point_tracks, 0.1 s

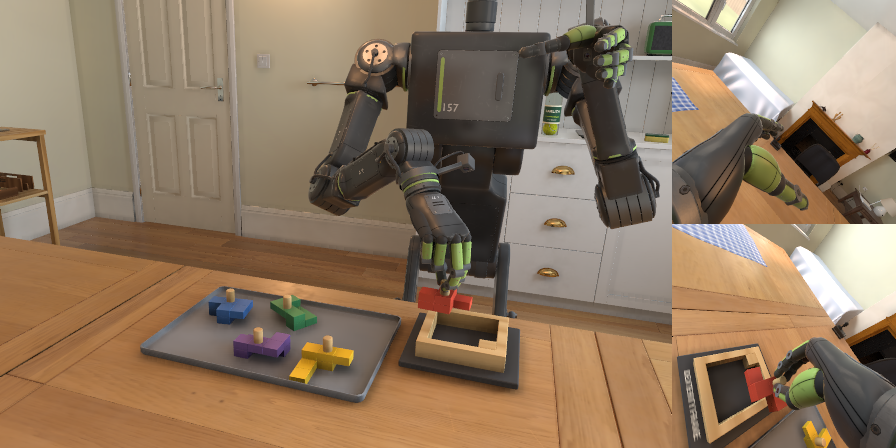R 173 88 835, 0 97 26, 37 24 -90, 7, tips 15 36 124, 24 56 125, 6 59 125, -10 43 57, -22 42 51. L 302 -230 707, -86 30 -42, -49 -26 83, 96, tips 15 12 123, 21 -106 124, 4 -106 125, -13 -107 122, -28 -104 102. Camera 1226, 2 -95 -30
0: (449.1, 204.8, 0.804)
1: (440.5, 276.3, 0.847)
2: (449.9, 282.0, 0.823)
3: (0.015, 0.036, 0.124)
4: (0.024, 0.056, 0.125)
5: (0.006, 0.059, 0.125)
6: (-0.010, 0.043, 0.057)
7: (-0.022, 0.042, 0.051)
10: (619.1, 36.9, 0.757)
11: (527.3, 51.2, 0.755)
12: (601.5, 49.9, 0.658)
13: (0.015, 0.012, 0.123)
14: (0.021, -0.106, 0.124)
15: (0.004, -0.106, 0.125)
16: (-0.013, -0.107, 0.122)
17: (-0.028, -0.104, 0.102)

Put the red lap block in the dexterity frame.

0: (469.1, 210.3, 0.789)
1: (461.9, 283.8, 0.828)
2: (470.0, 288.0, 0.811)
3: (0.015, 0.046, 0.121)
4: (0.023, 0.051, 0.123)
5: (0.006, 0.052, 0.122)
6: (-0.010, 0.043, 0.056)
10: (619.0, 36.9, 0.757)
11: (527.1, 51.2, 0.755)
12: (601.3, 49.8, 0.659)
